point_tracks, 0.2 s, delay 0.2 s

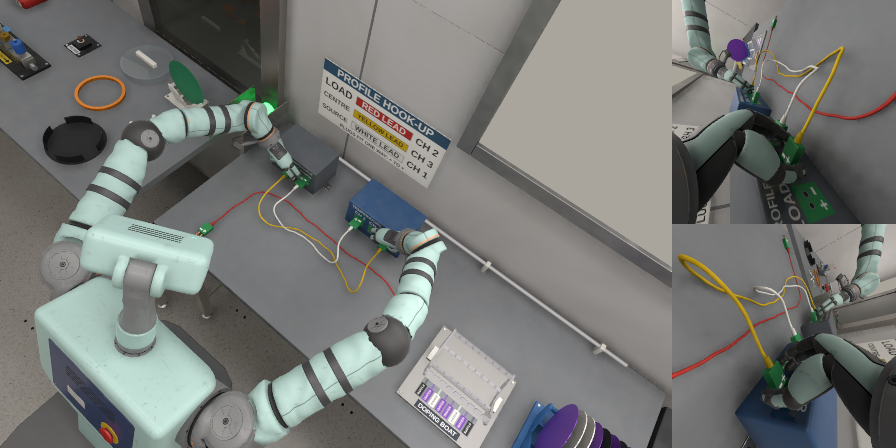R 132 55 1237, 7 24 97, -83 -52 19, 40, tips 14 13 104, 18 65 106, 3 66 105. L -140 -154 1324, 12 29 95, -69 -66 29, 39, tips 14 -14 104, 17 -66 105, 3 -65 105. Base. Camera 1900, 12 -51 -85
0: (385.3, 233.6, 1.121)
1: (393.2, 249.3, 1.232)
2: (374.4, 237.7, 1.243)
3: (0.014, 0.013, 0.104)
4: (0.018, 0.065, 0.106)
5: (0.003, 0.066, 0.105)
10: (276.7, 151.5, 1.210)
11: (279.9, 163.4, 1.333)
12: (293.4, 176.2, 1.316)
13: (0.014, -0.014, 0.104)
14: (0.017, -0.066, 0.105)
15: (0.003, -0.065, 0.105)
base: (0.000, 0.000, 0.000)

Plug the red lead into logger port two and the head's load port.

0: (385.7, 231.4, 1.076)
1: (394.1, 246.6, 1.188)
2: (373.8, 237.1, 1.197)
3: (0.013, 0.014, 0.104)
5: (0.003, 0.065, 0.105)
10: (271.2, 145.3, 1.167)
11: (276.4, 157.4, 1.290)
12: (288.0, 172.1, 1.272)
13: (0.013, -0.014, 0.104)
15: (0.003, -0.065, 0.106)
